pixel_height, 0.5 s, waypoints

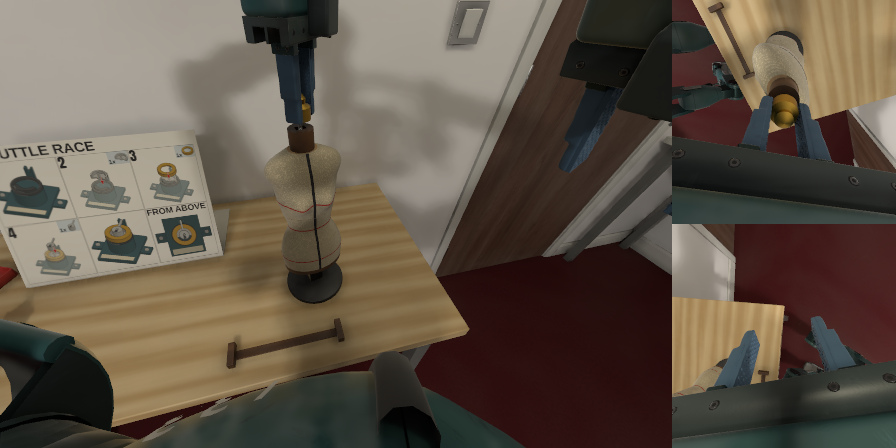R 215 95 158, 36 91 21, 50 0 -86, 57. L -46 107 334, -2 100 1, 34 0 94, 25. Base. Head 11 43. Camera 485, 0 68 73, 100 0 0

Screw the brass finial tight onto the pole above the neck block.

R627172390 L300116368500500500476 B500500500
